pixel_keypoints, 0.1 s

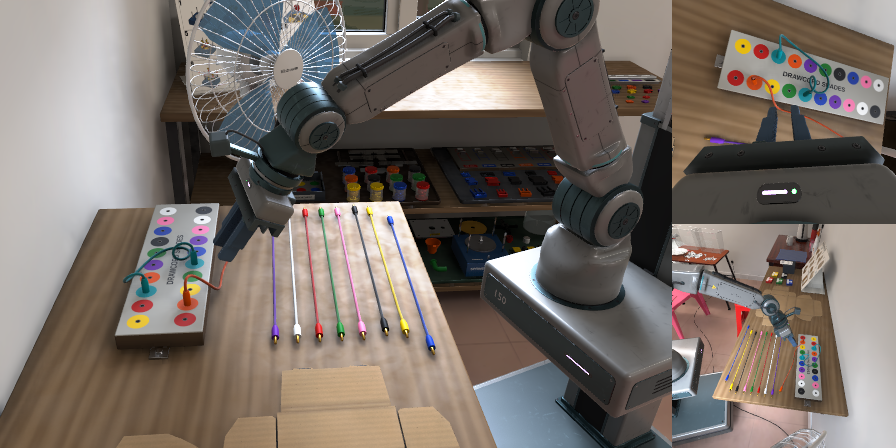R -154 30 869, -55 72 42, -35 -65 67, 19. Camera 545, 2 -87 -50

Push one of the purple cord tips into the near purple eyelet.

R426402538411510566395485553
